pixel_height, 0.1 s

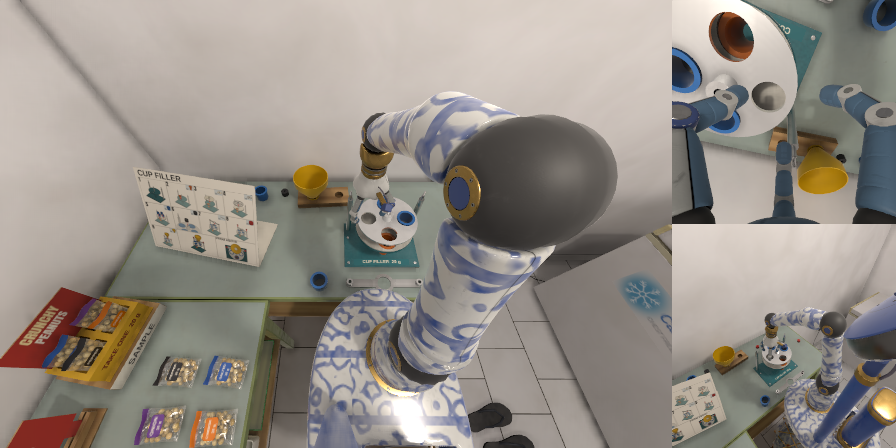R 90 519 409, 0 100 0, -98 0 21, 75, tips 0 -45 146, 39 23 146, -40 23 146. Base. Camera 756, 0 82 57, 100 0 0

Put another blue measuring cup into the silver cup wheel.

R353224211499502500501t500500500m500500500 B500500500
